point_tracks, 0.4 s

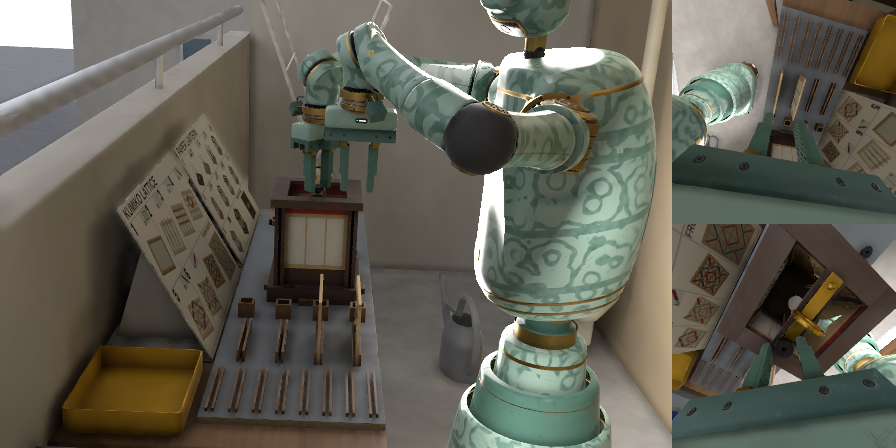R -35 -79 1574, -5 95 30, 66 -20 72, 34. L 34 -65 1307, -5 95 31, -100 -5 -1, 30. Base. Camera 1415, 4 -95 -31
0: (319.3, 121.0, 1.537)
1: (307.2, 184.6, 1.555)
2: (326.0, 180.1, 1.593)
10: (360.5, 108.3, 1.270)
11: (340.4, 181.6, 1.307)
12: (371.7, 183.1, 1.308)
base: (0.000, 0.000, 0.000)

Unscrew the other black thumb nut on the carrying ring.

0: (319.2, 121.3, 1.538)
1: (303.2, 181.8, 1.575)
2: (330.7, 183.4, 1.573)
10: (360.4, 108.4, 1.270)
11: (340.3, 181.7, 1.307)
12: (371.6, 183.2, 1.308)
